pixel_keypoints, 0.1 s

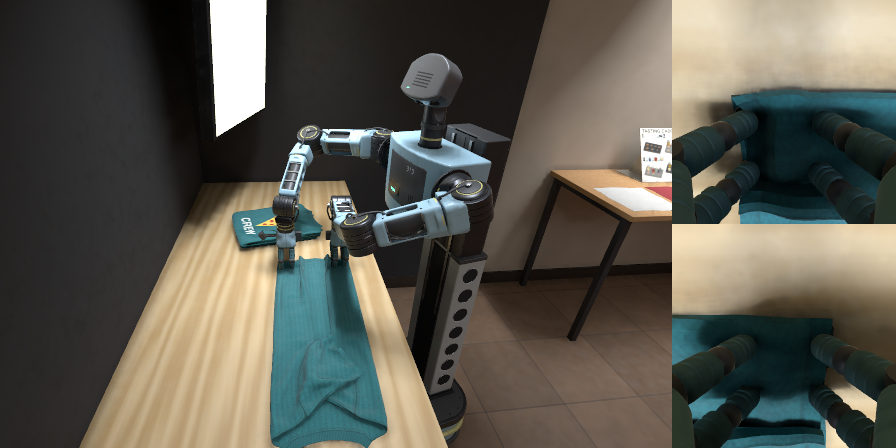R -174 135 1316, -4 87 48, -13 -48 87, 32, tips 18 -24 131, 19 24 130, -19 24 130, -19 -24 130. L 9 131 1339, -3 87 48, 13 48 -87, 32, tips 19 25 130, 19 -23 130, -19 -24 130, -19 24 130. Base. Camera 778, 4 -88 -48

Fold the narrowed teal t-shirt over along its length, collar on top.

R449513501450561507450552495t500507498i500489497m500489497r500511497 L503511501503558506501550495t500493498i500509498m500511497r500489497 B500500500
